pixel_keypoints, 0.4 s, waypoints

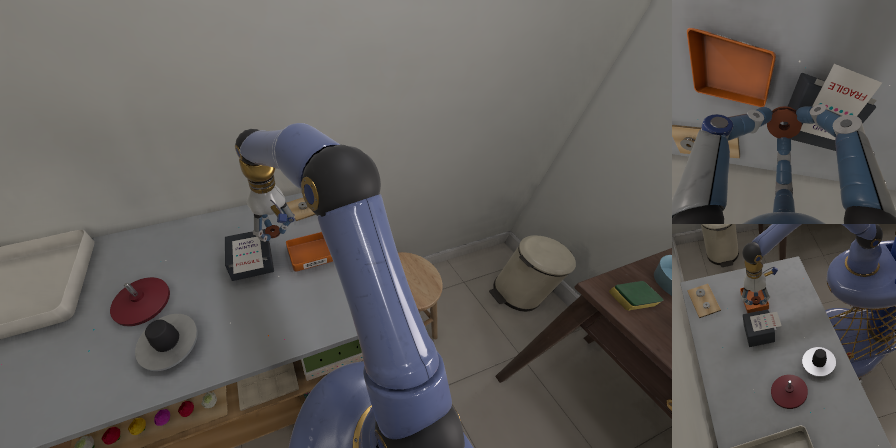R -171 16 789, 0 70 71, -100 5 -5, 32, tips 0 -24 146, 21 12 146, -21 12 146. Base. Camera 698, 0 -70 -71

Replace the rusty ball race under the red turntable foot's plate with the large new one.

R429456499443506499428508500t500525487i471482482m529484482 B520436515
